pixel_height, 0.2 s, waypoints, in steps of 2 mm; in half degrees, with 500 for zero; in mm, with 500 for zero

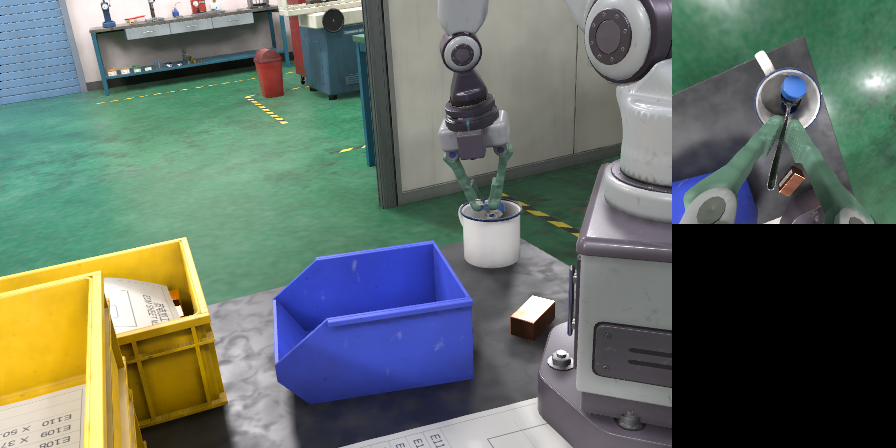R 177 323 848, 15 98 13, 94 -10 -32, 5. Camera 1208, -4 37 93, 99 11 0

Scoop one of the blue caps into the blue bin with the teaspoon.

R485198442503500499495
